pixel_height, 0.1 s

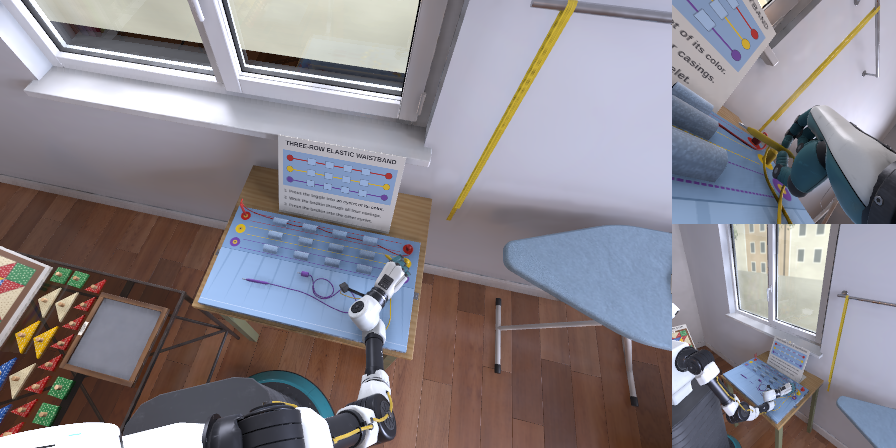R 206 1081 439, 57 62 54, 32 -77 55, 0, tips 18 35 106, 19 55 107, 7 46 62, -10 43 56, -22 42 51. Base. Camera 1118, -1 88 48, 100 1 0

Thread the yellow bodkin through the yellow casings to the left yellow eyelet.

R400264039490498509499t500504499i502494496m500500500r500500500l500500500 B500500500
